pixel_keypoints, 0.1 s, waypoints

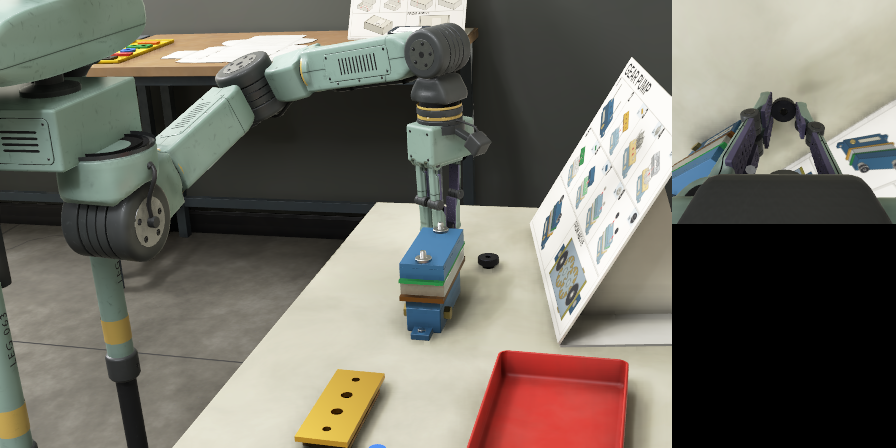R 156 -6 1402, 7 94 33, 77 -26 58, 28. Base. Camera 1406, -7 -94 -34

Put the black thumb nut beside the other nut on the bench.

R604417511596539513617529508 B500500500
